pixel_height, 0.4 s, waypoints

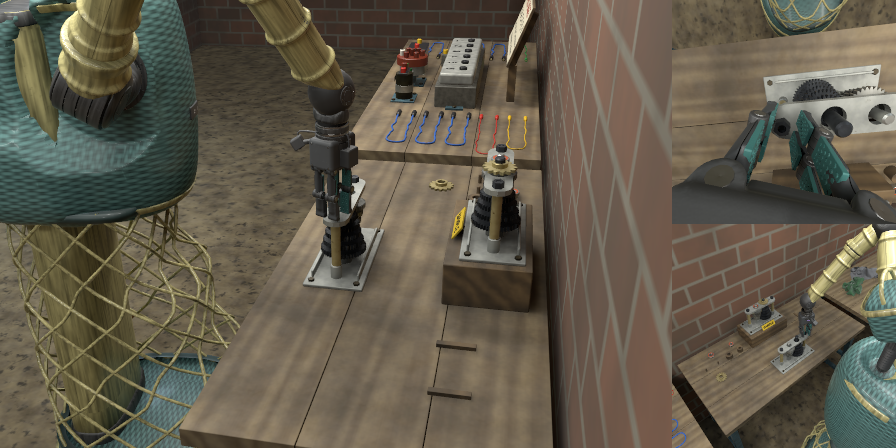R -20 619 1326, -1 100 0, 58 0 81, 28. Base. Camera 784, -1 44 90, 100 3 0

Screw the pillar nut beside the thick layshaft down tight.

R333205166502404499501 B500500500
